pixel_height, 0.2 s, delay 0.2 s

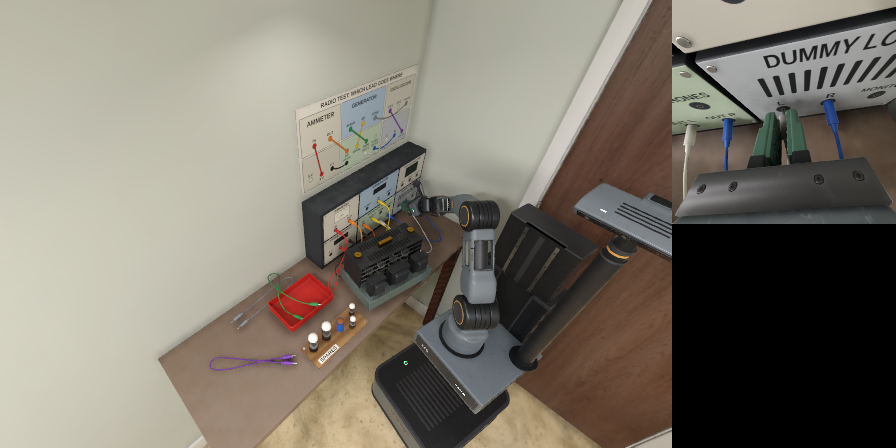R 325 962 1158, -59 54 60, 71 0 70, 11. Base. Camera 1039, 1 68 73, 100 -1 0

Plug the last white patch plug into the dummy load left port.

R401203077500500501489 B500500500
